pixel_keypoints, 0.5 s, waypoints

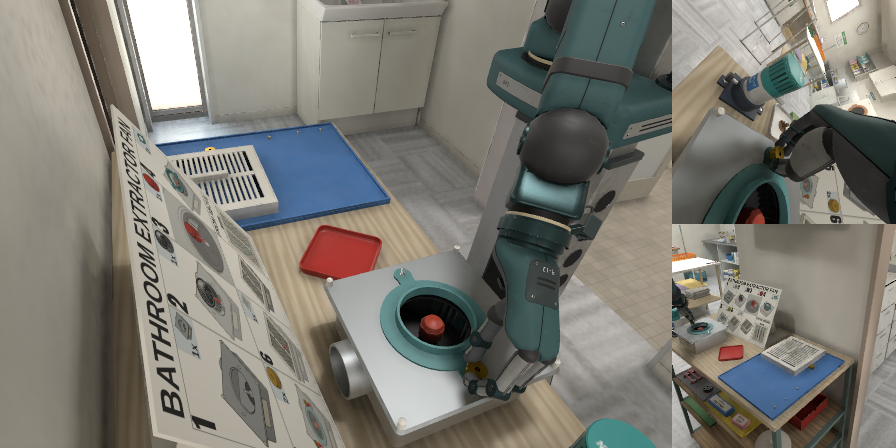R 150 151 449, -38 71 59, -2 63 -78, 14, tips 13 32 124, 21 62 125, 4 60 124. Base. Camera 496, 5 -77 -64

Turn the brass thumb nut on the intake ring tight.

R632566557644705482631720520t504513497i499492498m500499499
